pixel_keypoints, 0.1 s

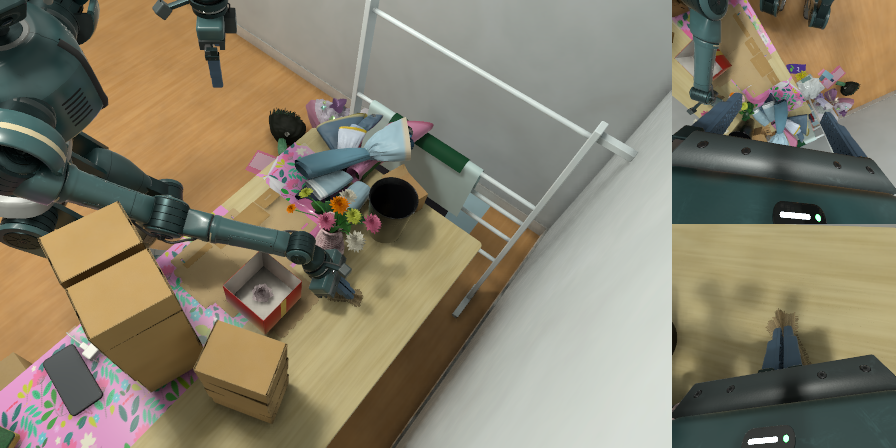R 32 174 1276, 54 58 61, -29 81 -51, 2. L -240 -333 1030, -8 51 86, -9 -86 50, 110. Camera 1197, 8 -51 -86

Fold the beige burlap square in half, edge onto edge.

R486565504511597503510605506 L375179501384223501382290501
